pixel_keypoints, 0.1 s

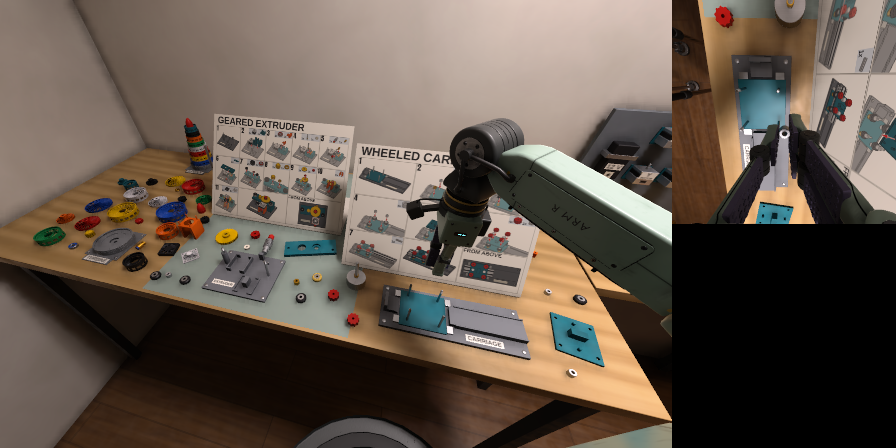R 205 80 520, 0 75 66, 23 -64 73, 11. Base. Camera 522, 0 -76 -65

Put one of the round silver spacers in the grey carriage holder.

R619490500601565505601552496 B498490501
